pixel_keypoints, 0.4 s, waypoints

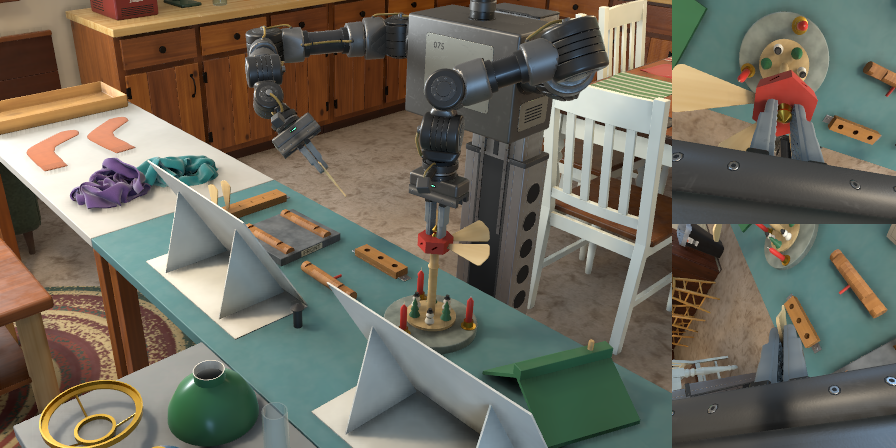R -34 -137 1704, 62 78 -11, -78 62 -5, 2. L 202 12 1443, 1 89 46, -75 -30 59, 15. Base. Camera 912, -1 -89 -46

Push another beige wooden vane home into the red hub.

R481389476517433457513440459 L602426500595504498603510502 B500500501
